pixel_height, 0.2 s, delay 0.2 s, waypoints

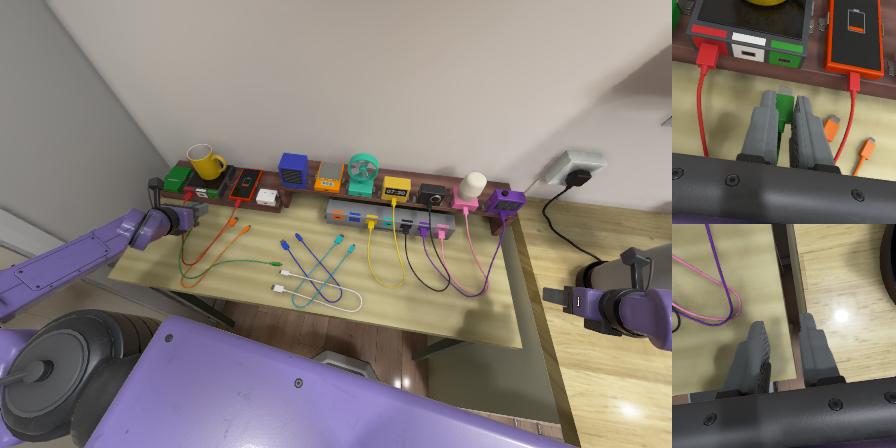R 470 532 161, 8 90 43, 99 -1 -16, 28. L -396 597 438, 12 66 75, 99 0 -16, 16. Base. Head 16 57. Camera 679, 0 84 54, 100 0 0

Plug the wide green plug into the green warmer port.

R559296147 L202207065501500500485 B500500500
